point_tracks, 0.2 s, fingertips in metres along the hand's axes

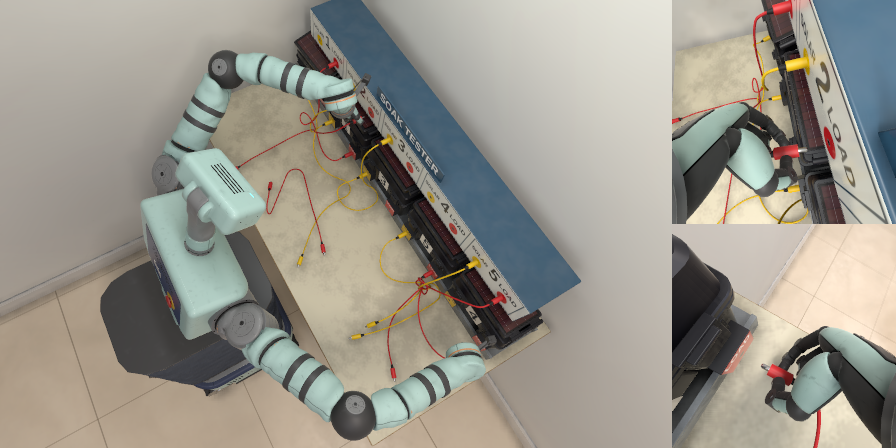R 341 344 1182, 2 -29 96, 34 90 26, 3, tips 15 27 90, 17 46 91, 5 38 52. L 62 -288 1232, 62 35 70, 62 32 -71, 1, tips 10 -28 91, 16 -46 92, 5 -38 52. Base. Camera 1265, 2 -38 -93
0: (474.1, 379.1, 1.067)
1: (460.5, 347.6, 1.179)
2: (462.8, 354.5, 1.185)
3 thumb: (0.015, 0.027, 0.090)
4 index: (0.017, 0.046, 0.091)
5 middle: (0.005, 0.038, 0.052)
10: (330.1, 97.1, 1.148)
11: (359.6, 121.1, 1.225)
12: (354.6, 119.9, 1.240)
13 thumb: (0.010, -0.028, 0.091)
14 index: (0.016, -0.046, 0.092)
15 middle: (0.005, -0.038, 0.052)
base: (0.000, 0.000, 0.000)

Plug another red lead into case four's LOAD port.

0: (479.0, 375.2, 1.070)
1: (465.3, 344.7, 1.183)
2: (467.2, 350.9, 1.188)
3 thumb: (0.018, 0.044, 0.080)
4 index: (0.019, 0.029, 0.078)
5 middle: (0.005, 0.038, 0.053)
10: (334.5, 94.9, 1.150)
11: (363.9, 118.2, 1.227)
12: (359.1, 117.1, 1.241)
13 thumb: (0.017, -0.048, 0.080)
14 index: (0.020, -0.029, 0.080)
15 middle: (0.005, -0.038, 0.053)
